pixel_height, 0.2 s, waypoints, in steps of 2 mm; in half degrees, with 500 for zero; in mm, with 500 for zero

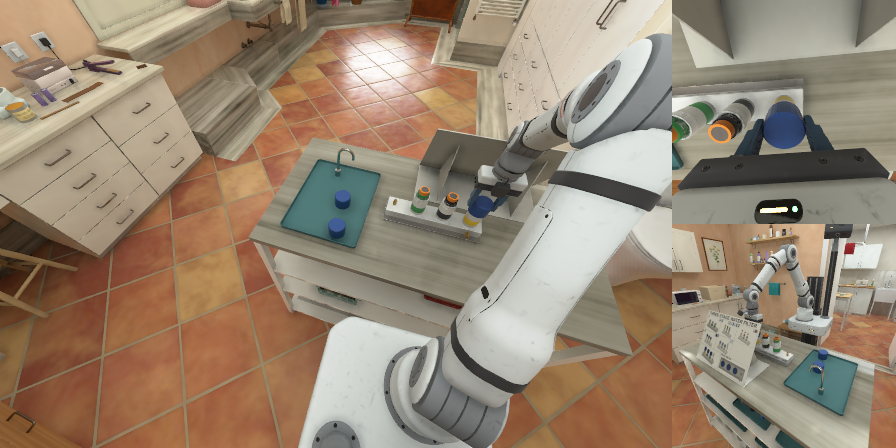R 437 571 482, -1 100 -1, 95 1 -30, 55. Camera 1551, 0 81 58, 100 0 0

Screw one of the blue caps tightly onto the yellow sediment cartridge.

R481203490500500499515
